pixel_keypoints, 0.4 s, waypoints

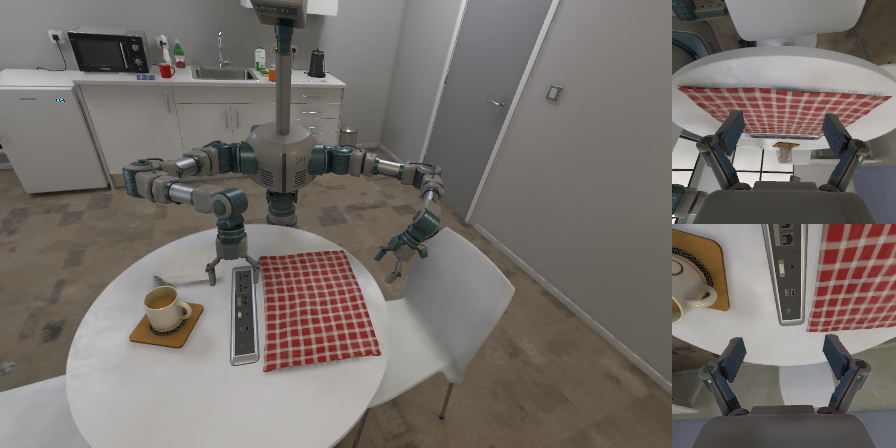R -266 155 845, -5 94 35, 98 -2 20, 95. L 149 154 1054, -57 73 38, 23 58 -78, 95. Base. Camera 1562, 10 -81 -57

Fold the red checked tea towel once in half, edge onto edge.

R396524500 L567530498 B500500500
